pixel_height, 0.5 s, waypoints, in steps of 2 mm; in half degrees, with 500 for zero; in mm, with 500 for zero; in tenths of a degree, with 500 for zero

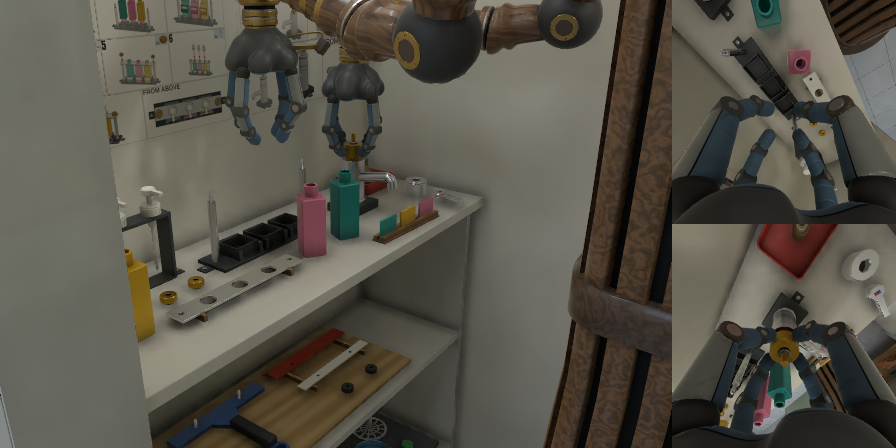R 34 359 1364, 0 100 0, 66 0 -75, 40, tips 0 -29 179, 30 0 179, 0 30 179, -31 0 179. L -128 270 1136, 0 100 0, 88 0 -48, 46, tips 0 32 179, 33 0 179, 0 -33 179, -33 -1 179. Base. Camera 1354, 0 37 93, 100 1 0

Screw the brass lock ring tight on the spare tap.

R352145497499557500481t500519490i473500485m500471485r527500486 L265130542500500500501t500500500i500500500m500500500r500500500 B500500500
